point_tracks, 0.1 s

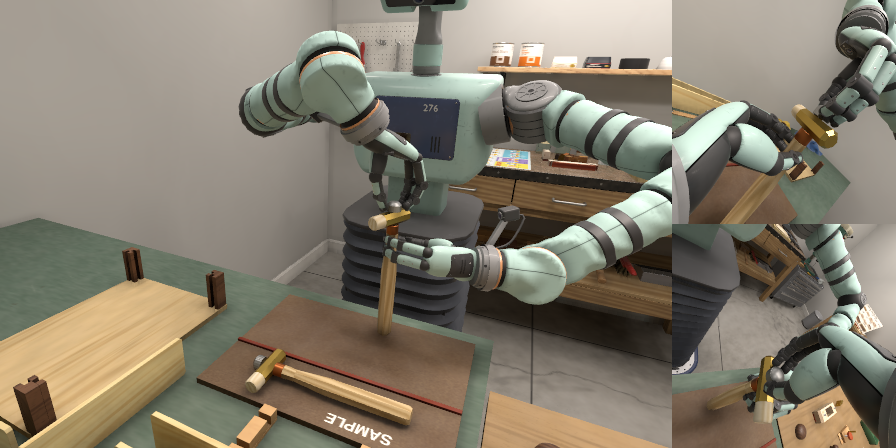R 85 -31 575, 1 93 37, 95 -13 28, 19, tips 13 23 105, 20 55 105, 5 55 105. L 88 29 594, -76 -24 60, 64 -14 76, 10, tips 15 -29 104, 19 -53 105, 5 -51 106. Base. Camera 1260, 3 -94 -35
0: (397.4, 116.0, 0.531)
1: (381.1, 202.9, 0.570)
2: (405.7, 199.9, 0.581)
3: (0.013, 0.023, 0.105)
4: (0.020, 0.055, 0.105)
5: (0.005, 0.055, 0.105)
10: (472.1, 266.9, 0.521)
11: (399.3, 240.5, 0.605)
12: (388.7, 243.9, 0.582)
13: (0.015, -0.029, 0.104)
14: (0.019, -0.053, 0.105)
15: (0.005, -0.051, 0.106)
base: (0.000, 0.000, 0.000)

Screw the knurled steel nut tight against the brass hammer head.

0: (396.9, 116.3, 0.531)
1: (386.4, 202.3, 0.574)
2: (400.3, 201.0, 0.578)
3: (0.013, 0.032, 0.103)
4: (0.019, 0.051, 0.104)
5: (0.005, 0.051, 0.104)
10: (472.0, 267.1, 0.522)
11: (397.5, 241.3, 0.601)
12: (390.4, 243.6, 0.586)
13: (0.016, -0.053, 0.094)
14: (0.018, -0.041, 0.101)
15: (0.004, -0.038, 0.099)
